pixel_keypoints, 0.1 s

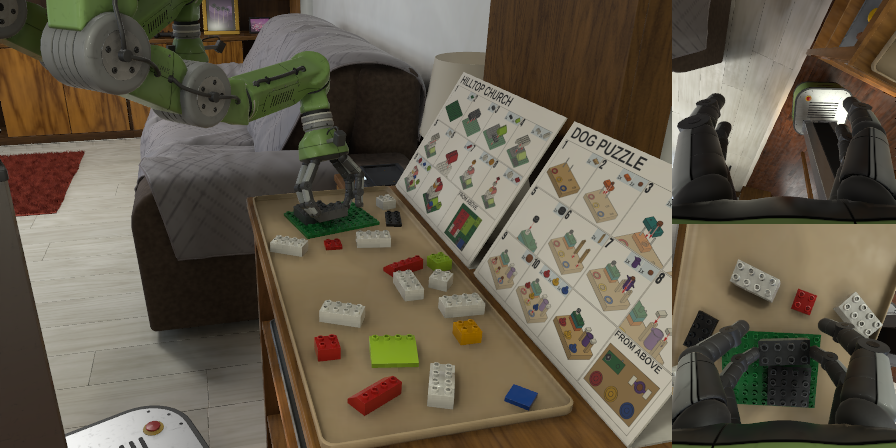R -5 -36 1214, 19 98 8, -87 20 -45, 76, tips 19 -46 146, 18 46 146, -18 37 147, -18 -37 146. L -332 -281 1454, 0 91 41, 56 34 -75, 126, tips 18 74 147, 18 -74 147, -18 -74 147, -18 74 147. Base. Camera 523, 0 -91 -41

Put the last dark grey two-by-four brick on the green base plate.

R482389506511474502470485508t500501500i500500500m500487498r500512498 L353240500370328500346310500 B500500500
